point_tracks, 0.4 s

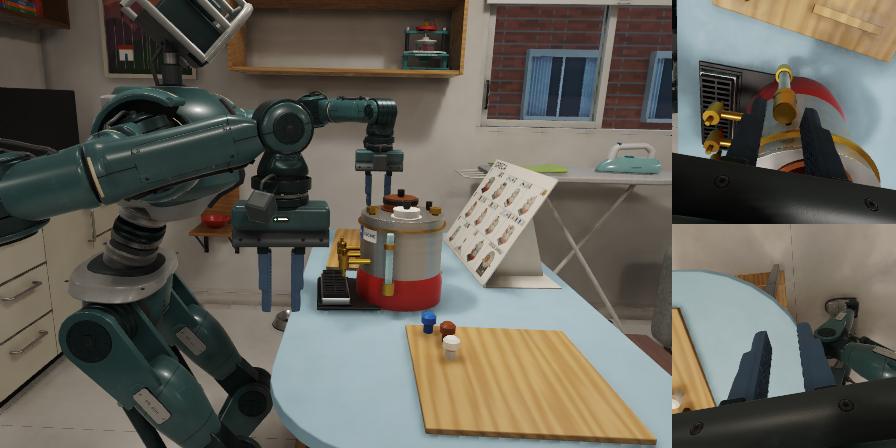R -67 93 612, -3 97 22, -100 -1 -9, 24. L 100 -57 1204, -2 97 24, 100 2 0, 31. Base. Camera 428, 2 -97 -24
0: (280.5, 202.6, 0.585)
1: (298.2, 298.9, 0.614)
2: (262.2, 299.1, 0.610)
10: (378.3, 149.4, 1.176)
11: (386.9, 199.7, 1.204)
12: (365.9, 199.3, 1.204)
base: (0.000, 0.000, 0.000)

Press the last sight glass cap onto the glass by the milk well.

0: (280.6, 202.6, 0.585)
1: (298.2, 298.8, 0.614)
2: (262.3, 299.0, 0.610)
10: (371.3, 146.5, 1.218)
11: (378.4, 196.2, 1.232)
12: (361.1, 193.8, 1.260)
